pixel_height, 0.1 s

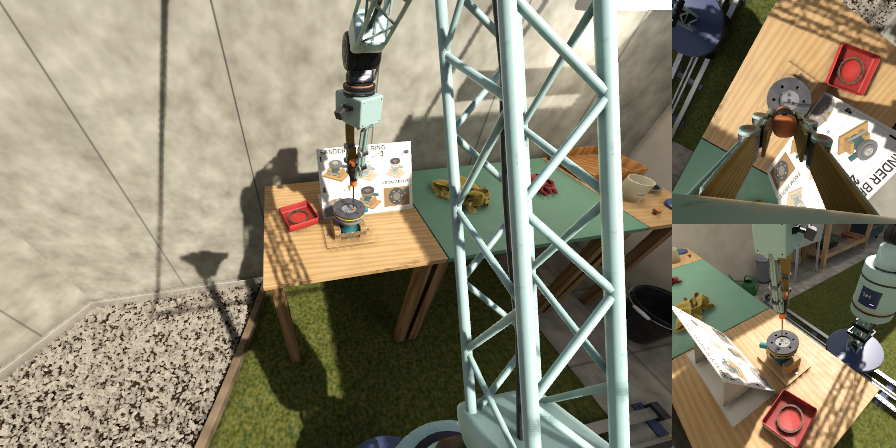R 65 463 792, 0 100 0, -59 0 81, 31. Base. Camera 778, 0 67 74, 100 0 0

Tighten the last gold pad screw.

R354169308500500500470 B500500500
